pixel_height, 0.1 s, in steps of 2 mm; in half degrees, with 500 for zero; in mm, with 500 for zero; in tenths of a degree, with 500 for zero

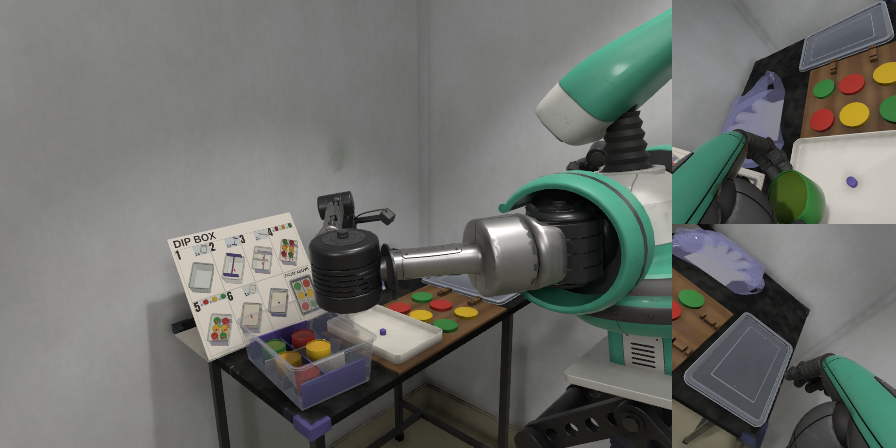R 560 342 1237, 0 100 1, -66 -1 75, 96, tips 15 -12 123, 21 106 124, 4 106 125, -13 107 122, -28 104 102. L 30 388 1025, 0 100 0, -25 0 -97, 47, tips 15 -16 124, 24 -78 125, 6 -79 125, -10 -42 57, -22 -42 52. Base. Camera 1341, -1 24 97, 100 5 0

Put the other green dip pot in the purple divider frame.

R548224499t500500500i500500500m500500500r500500500l500500500 L349286476499500500485t500486497i499508499m500507499r500499499l500500499 B500500500
